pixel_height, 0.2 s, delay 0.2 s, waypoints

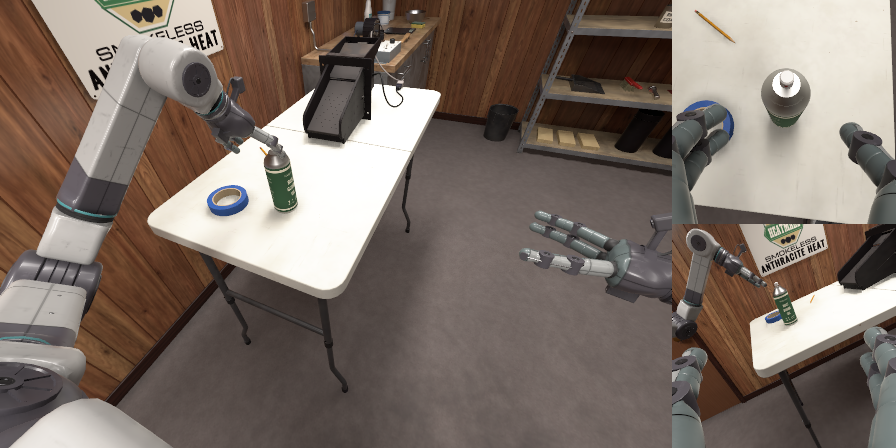R 296 344 309, -79 7 61, 59 31 74, 126, tips 0 -75 146, 12 74 147, -12 74 147. L -189 321 579, 18 83 53, 94 2 -35, 94, tips 0 56 146, 12 -55 147, -12 -55 147. Camera 540, -3 70 72, 100 5 0

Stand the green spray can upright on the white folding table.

R537237196500500500500 L261151203494498500505t500503499i500497499m500497499
